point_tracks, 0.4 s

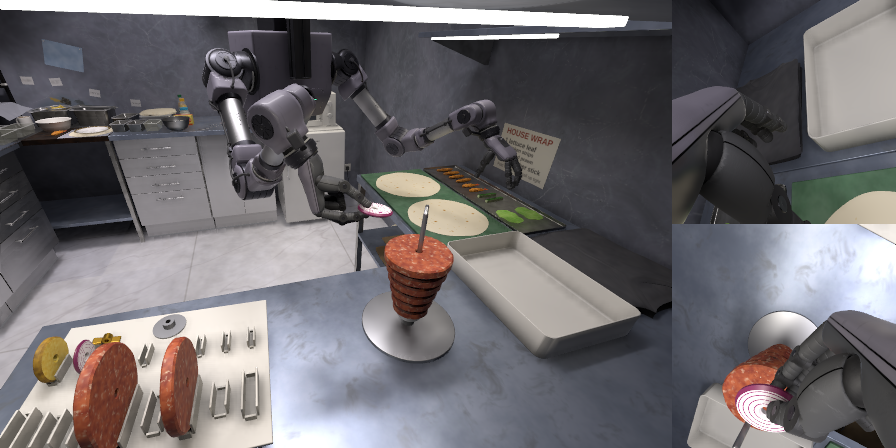R 50 -30 584, 95 27 13, -30 89 36, 3, tips 15 38 124, 21 56 126, 5 56 125, -12 43 56, -28 40 51. L 522 -146 1034, -1 87 50, -63 -39 67, 96, tips 15 12 123, 26 -105 124, 5 -106 125, -16 -106 122, -40 -102 103. Base. Camera 590, 1 -87 -50
0: (299.5, 188.9, 0.568)
1: (363.9, 201.5, 0.580)
2: (359.8, 212.7, 0.588)
3: (0.015, 0.038, 0.124)
4: (0.021, 0.056, 0.126)
5: (0.005, 0.056, 0.125)
6: (-0.012, 0.043, 0.056)
7: (-0.028, 0.040, 0.051)
10: (502.9, 142.6, 0.974)
11: (476.6, 173.7, 1.073)
12: (510.5, 184.2, 0.995)
13: (0.015, 0.012, 0.123)
14: (0.026, -0.105, 0.124)
15: (0.005, -0.106, 0.125)
16: (-0.016, -0.106, 0.122)
17: (-0.040, -0.102, 0.103)
base: (0.000, 0.000, 0.000)

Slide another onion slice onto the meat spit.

0: (345.1, 185.6, 0.567)
1: (409.7, 188.6, 0.579)
2: (406.7, 198.3, 0.589)
3: (0.016, 0.051, 0.120)
4: (0.020, 0.047, 0.123)
5: (0.005, 0.051, 0.123)
6: (-0.012, 0.042, 0.056)
7: (-0.027, 0.040, 0.051)
10: (502.9, 142.6, 0.975)
11: (476.5, 173.7, 1.073)
12: (510.5, 184.1, 0.995)
